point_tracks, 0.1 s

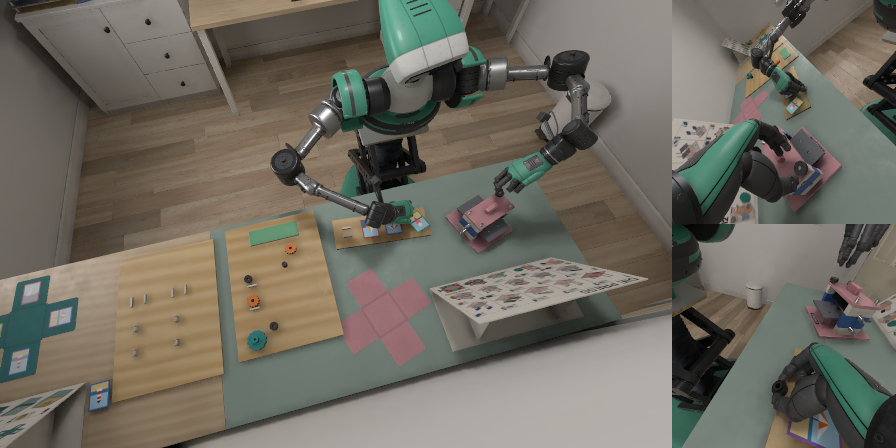R 212 -55 1128, -3 1 100, 99 -14 3, 9, tips 15 29 124, 16 63 126, 7 44 64, -10 41 57, -22 41 52. L 526 -122 985, 4 44 90, 94 -32 11, 34, tips 16 -22 124, 24 -71 125, 6 -72 125, -10 -41 67, -21 -39 60. Base. Camera 1021, -4 -43 -90
0: (403.3, 205.3, 1.008)
1: (390.9, 208.1, 1.127)
2: (399.0, 206.9, 1.128)
3: (0.015, 0.029, 0.124)
4: (0.016, 0.063, 0.126)
5: (0.007, 0.044, 0.064)
6: (-0.010, 0.041, 0.057)
7: (-0.022, 0.041, 0.052)
10: (524.9, 159.6, 0.877)
11: (513.5, 180.8, 0.988)
12: (497.9, 186.2, 0.982)
13: (0.016, -0.022, 0.124)
14: (0.024, -0.071, 0.125)
15: (0.006, -0.072, 0.125)
16: (-0.010, -0.041, 0.067)
17: (-0.021, -0.039, 0.060)
base: (0.000, 0.000, 0.000)

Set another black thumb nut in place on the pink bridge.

0: (404.7, 203.3, 0.993)
1: (393.3, 207.0, 1.112)
2: (399.0, 206.4, 1.113)
3: (0.016, 0.045, 0.119)
4: (0.018, 0.046, 0.120)
6: (-0.010, 0.042, 0.056)
7: (-0.021, 0.041, 0.051)
10: (524.9, 159.5, 0.877)
11: (513.5, 180.7, 0.988)
12: (498.0, 186.2, 0.982)
16: (-0.010, -0.041, 0.066)
